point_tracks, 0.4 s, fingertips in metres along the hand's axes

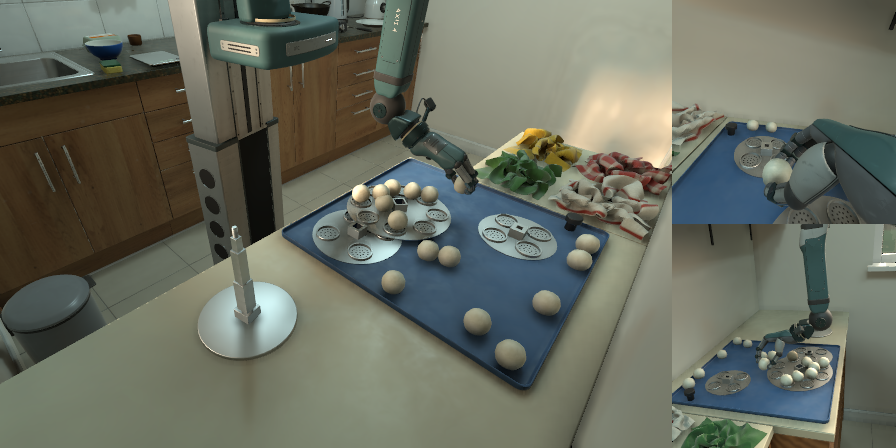R 281 -90 833, 54 63 55, 41 38 -83, 29, tips 15 23 124, 22 67 125, 4 68 125. Base. Camera 494, 3 -81 -59
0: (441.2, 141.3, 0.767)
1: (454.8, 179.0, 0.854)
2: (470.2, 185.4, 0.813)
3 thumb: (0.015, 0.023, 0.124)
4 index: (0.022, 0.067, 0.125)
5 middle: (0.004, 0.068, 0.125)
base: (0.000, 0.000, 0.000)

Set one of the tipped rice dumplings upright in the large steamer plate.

0: (446.7, 156.7, 0.802)
1: (464.3, 191.3, 0.880)
2: (475.5, 194.9, 0.851)
3 thumb: (0.015, 0.026, 0.123)
4 index: (0.021, 0.065, 0.125)
5 middle: (0.004, 0.067, 0.125)
